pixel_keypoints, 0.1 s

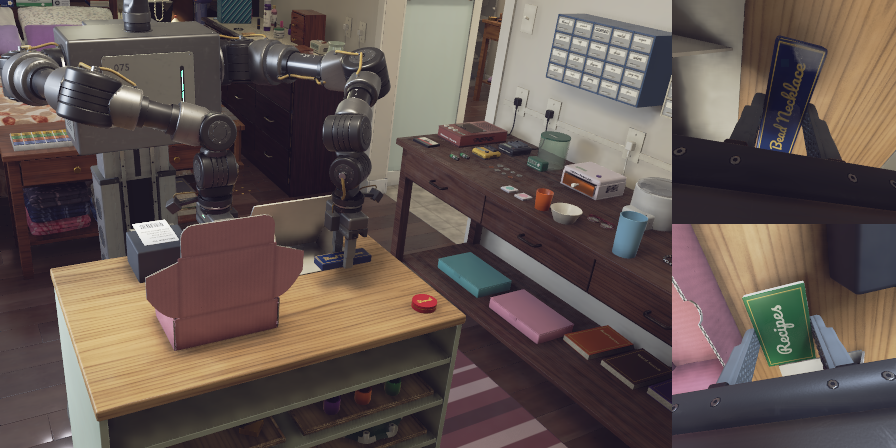R -258 77 1452, -7 90 43, -47 -41 78, 55. L 15 74 1505, -8 90 42, 46 41 -79, 40. Base. Camera 771, 7 -90 -43

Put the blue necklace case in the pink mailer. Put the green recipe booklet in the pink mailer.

R373465487379553490369532485 L507462491508545493497529489 B500500500
